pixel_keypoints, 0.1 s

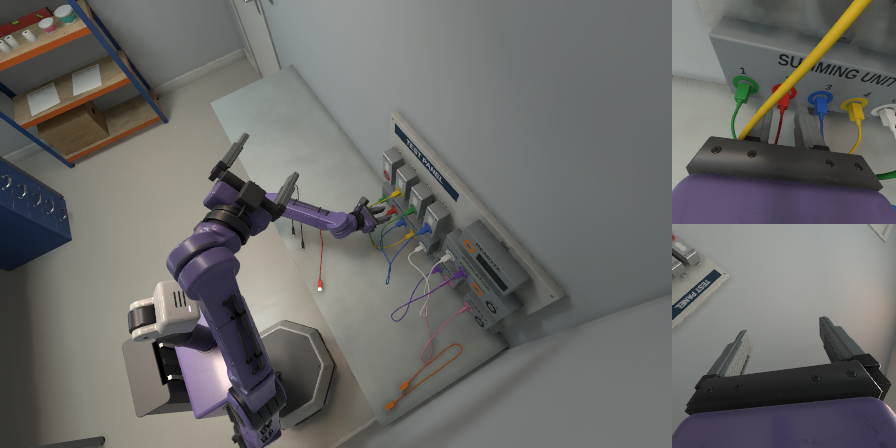R -118 -106 576, 30 -79 54, -74 -55 -39, 94. L 183 -38 1265, 82 -20 54, 48 75 -44, 33. Base. Camera 1235, -12 -45 -89

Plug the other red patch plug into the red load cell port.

R397487500456436500401374500 L508502482537500482530484482 B500500500
